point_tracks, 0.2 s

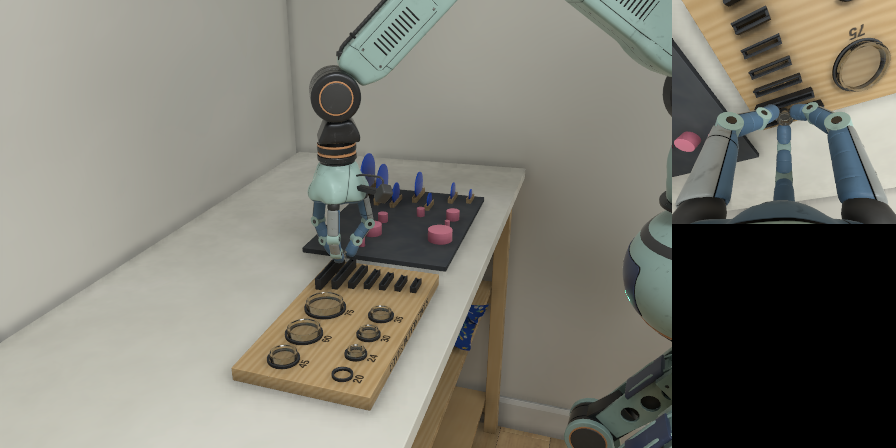R 8 41 1048, 4 92 39, -95 16 -27, 16, tips 0 -15 147, 14 8 146, -15 9 146. Base. Camera 504, -4 -92 -38
0: (337.0, 177.7, 1.002)
1: (350.7, 246.7, 1.053)
2: (329.2, 250.4, 1.043)
3: (0.000, -0.015, 0.147)
4: (0.014, 0.008, 0.146)
5: (-0.015, 0.009, 0.146)
base: (0.000, 0.000, 0.000)

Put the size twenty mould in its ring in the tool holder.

0: (337.1, 188.5, 0.952)
1: (346.9, 261.4, 1.001)
2: (333.6, 263.8, 0.995)
3: (0.000, -0.012, 0.145)
4: (0.010, 0.006, 0.144)
5: (-0.010, 0.006, 0.144)
